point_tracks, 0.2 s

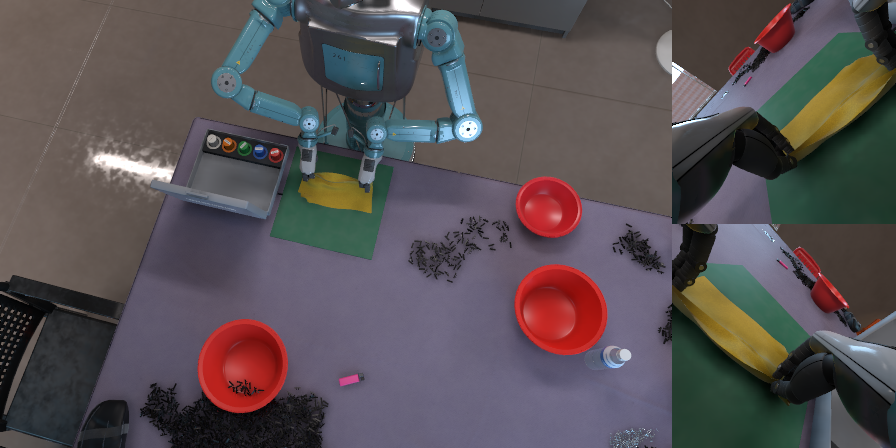R -85 -175 1912, 4 32 95, -19 93 -30, 0, tips 15 38 124, 21 51 125, 4 50 124. L 102 -141 1890, 5 32 95, 20 -93 31, 0, tips 15 -39 124, 20 -54 125, 4 -54 125. Base. Camera 1800, -5 -31 -95
0: (307.6, 158.2, 1.798)
1: (311.4, 170.4, 1.915)
2: (310.2, 175.6, 1.909)
3: (0.015, 0.038, 0.124)
4: (0.021, 0.051, 0.125)
5: (0.004, 0.050, 0.124)
10: (364.7, 167.5, 1.777)
11: (365.1, 179.4, 1.893)
12: (364.1, 184.7, 1.887)
13: (0.015, -0.039, 0.124)
14: (0.020, -0.054, 0.125)
15: (0.004, -0.054, 0.125)
base: (0.000, 0.000, 0.000)

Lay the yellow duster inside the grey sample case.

0: (306.7, 154.5, 1.767)
1: (310.5, 167.1, 1.884)
2: (309.3, 172.3, 1.878)
3: (0.017, 0.050, 0.120)
4: (0.020, 0.044, 0.122)
5: (0.004, 0.048, 0.124)
10: (364.5, 163.8, 1.747)
11: (365.0, 176.1, 1.864)
12: (363.9, 181.4, 1.857)
13: (0.017, -0.050, 0.120)
14: (0.020, -0.047, 0.122)
15: (0.004, -0.051, 0.123)
